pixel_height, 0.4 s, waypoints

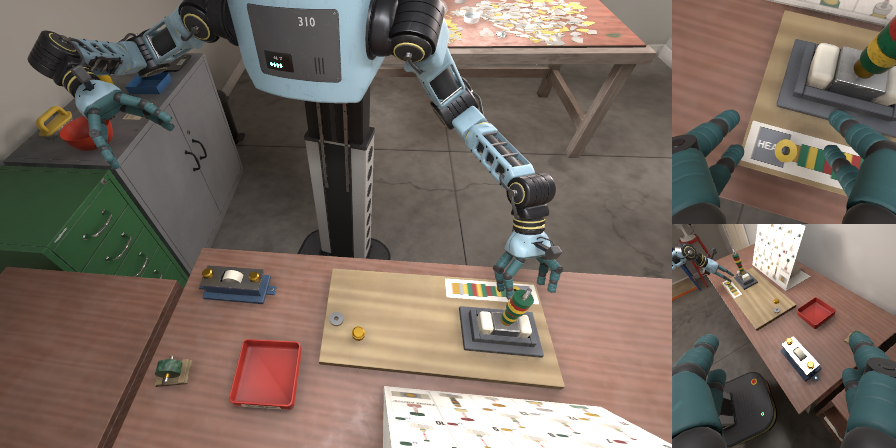R -414 391 568, 67 55 -50, -66 12 -74, 112, tips 19 -66 131, 19 66 131, -19 66 131, -19 -66 131. L 389 702 389, 8 84 -54, -99 0 -14, 78, tips 19 47 131, 19 -47 131, -19 -47 131, -19 47 131. Base. Camera 775, -4 76 64, 100 6 0

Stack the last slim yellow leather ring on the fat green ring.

R138138384 L519292044500500500465t500481500i500519500m500518500r500483500 B500500500
